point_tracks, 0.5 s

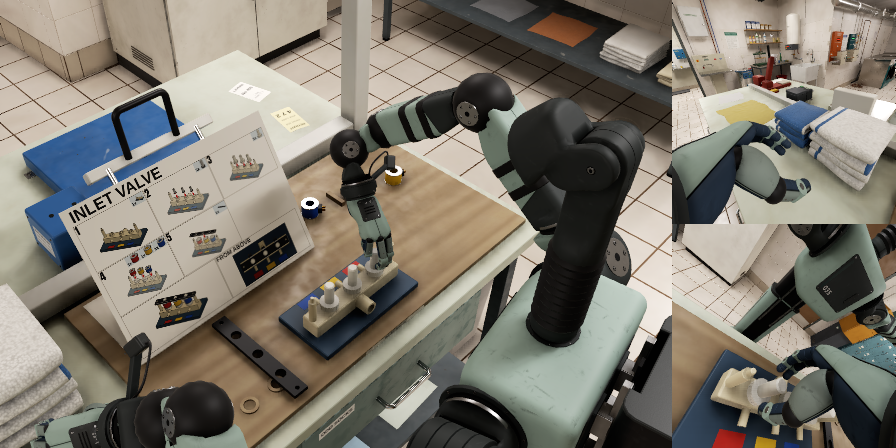R 72 54 1340, -1 73 68, 40 63 -67, 44, tips 12 11 104, 20 68 105, 5 68 105, -8 34 55. L -324 244 900, -32 10 94, 89 -31 34, 44, tips 13 -11 104, 19 -67 105, 5 -68 105, -8 -33 56. Camera 1060, 0 -73 -68
0: (377.4, 203.2, 1.259)
1: (366.6, 240.9, 1.362)
2: (381.7, 263.3, 1.319)
3: (0.012, 0.011, 0.104)
4: (0.020, 0.068, 0.105)
5: (0.005, 0.068, 0.105)
6: (-0.008, 0.034, 0.055)
10: (72.1, 436.2, 0.787)
11: (99.9, 408.8, 0.911)
12: (47.7, 429.4, 0.889)
13: (0.013, -0.011, 0.104)
14: (0.019, -0.067, 0.105)
15: (0.005, -0.068, 0.105)
16: (-0.008, -0.033, 0.056)

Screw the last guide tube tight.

0: (376.8, 211.8, 1.271)
1: (358.1, 254.1, 1.363)
2: (389.3, 265.2, 1.343)
10: (71.9, 436.5, 0.787)
11: (99.8, 409.0, 0.911)
12: (47.4, 429.7, 0.889)
13: (0.013, -0.010, 0.104)
